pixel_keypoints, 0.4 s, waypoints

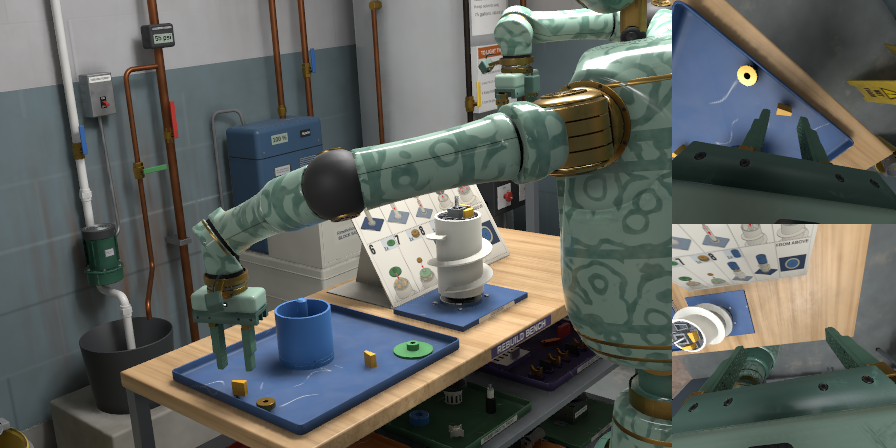R 385 -199 1800, 8 96 25, 62 -25 75, 110. L -161 221 1371, 8 96 26, -94 -1 33, 39. Base. Camera 613, -8 -96 -25

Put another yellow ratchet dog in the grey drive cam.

R678273500 L394629507385730507417735507 B500500500
